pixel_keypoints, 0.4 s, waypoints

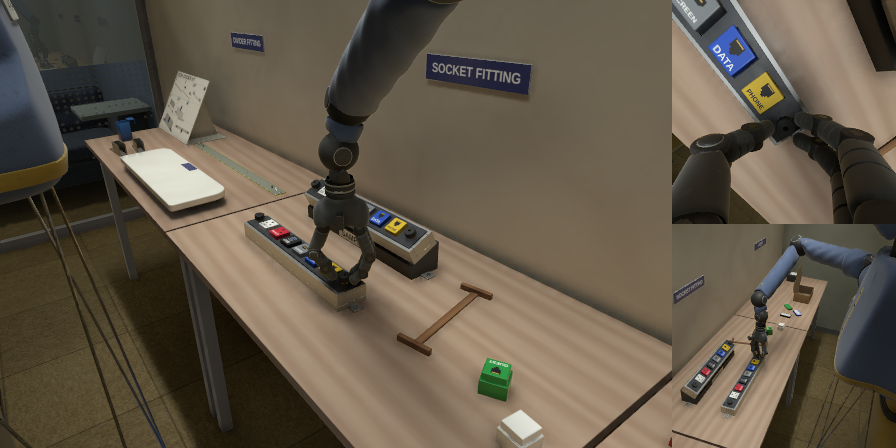R 15 101 1044, 4 90 43, 100 -1 -7, 25, tips 0 -24 176, 15 23 178, -15 23 178. Base. Camera 1396, -4 -90 -43

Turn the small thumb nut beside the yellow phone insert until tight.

R504493500497570500515570500t500502500i500498500m500492501 B500500500
